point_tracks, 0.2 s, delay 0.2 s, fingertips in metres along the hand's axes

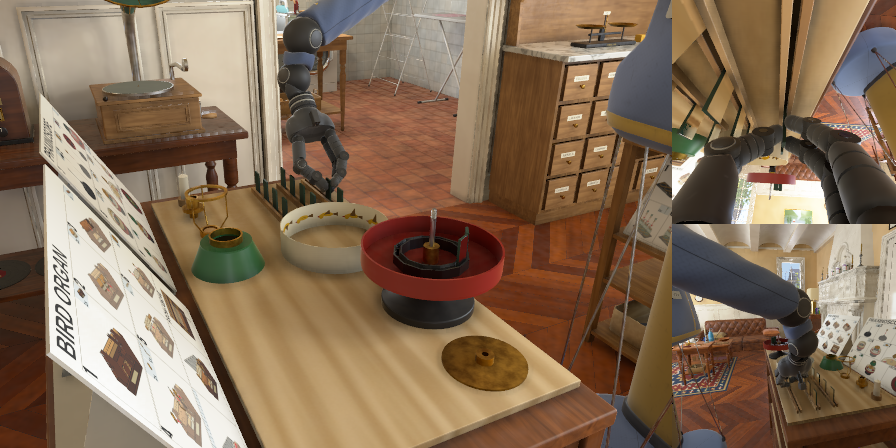R -20 -92 1232, 29 92 -25, 90 -18 40, 0, tips 0 -10 175, 15 10 178, -15 10 177. Camera 493, 0 -91 -42
0: (310.5, 132.7, 1.262)
1: (321.9, 181.7, 1.228)
2: (330.1, 180.4, 1.236)
3 thumb: (0.000, -0.010, 0.175)
4 index: (0.015, 0.010, 0.178)
5 middle: (-0.015, 0.010, 0.177)

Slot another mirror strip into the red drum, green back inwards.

0: (311.3, 107.3, 1.233)
1: (322.8, 156.7, 1.198)
2: (331.3, 155.6, 1.206)
3 thumb: (0.000, 0.017, 0.159)
4 index: (0.015, -0.014, 0.166)
5 middle: (-0.015, -0.011, 0.167)
